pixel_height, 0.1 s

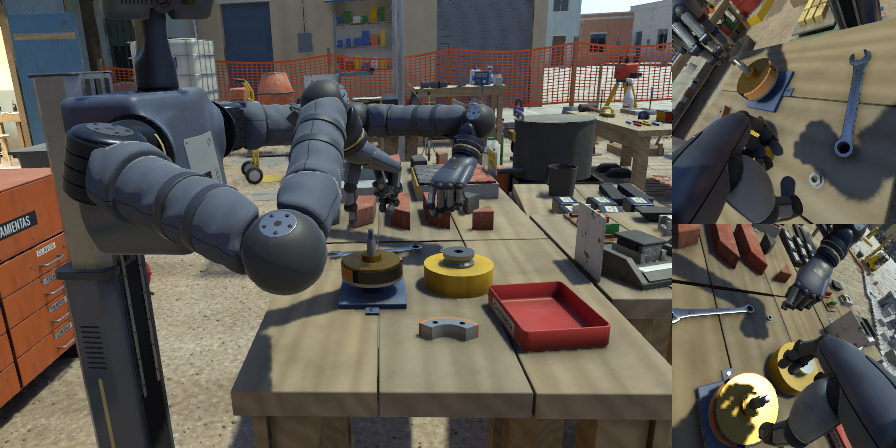R 49 252 912, 0 100 0, 76 0 65, 66, tips 15 6 125, 24 87 125, 6 88 126, -10 40 66, -22 39 60. L 218 330 1106, 0 100 0, 70 0 72, 15, tips 17 -26 106, 17 -68 107, 6 -44 74, -10 -41 66, -21 -38 59. Base. Camera 415, -1 29 96, 100 5 0

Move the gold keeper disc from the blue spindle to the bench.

R370210162500500500497t500502500i500497500m500497500r500500500l500500500 L443217086500500500501t500499501i500500500m500500500r500500500l501500499 B500500500
